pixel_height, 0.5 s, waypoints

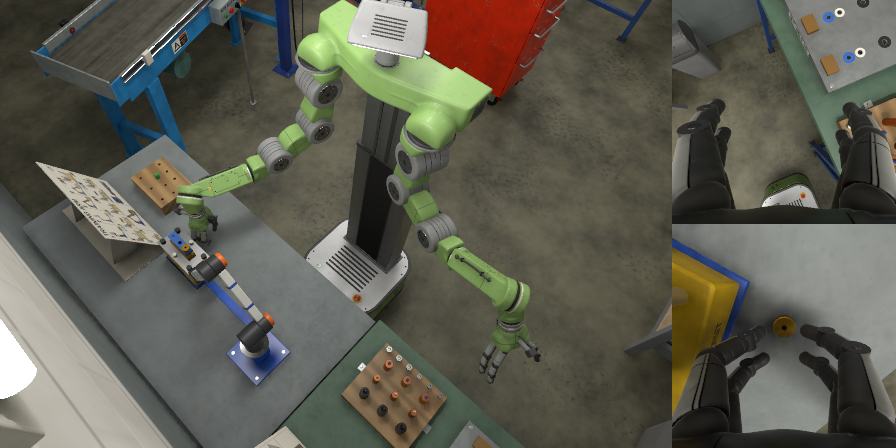R -424 1474 817, 0 100 0, 23 0 97, 36, tips 18 -26 147, 18 26 147, -18 26 146, -18 -26 146. L 524 1244 298, 23 87 -44, -92 5 -38, 126, tips 18 74 147, 18 -74 147, -18 -74 147, -18 74 147. Base. Camera 1505, 3 86 51, 100 -4 0

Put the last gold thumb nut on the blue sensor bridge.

R207234018500500500499t500499500i500500500m500500500r500500500 L509363261i500500500m500500500 B500500500
